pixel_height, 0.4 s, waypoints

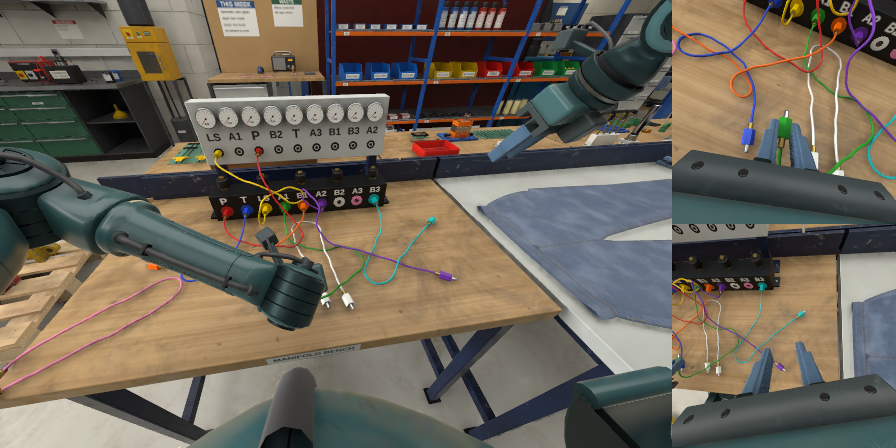R 305 155 394, -20 85 49, 92 -1 39, 32. L -96 384 284, -22 74 64, 94 -1 34, 16. Base. Camera 455, 0 63 77, 100 0 0

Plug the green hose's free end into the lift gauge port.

R505151301 L289280072500500500484 B526500500
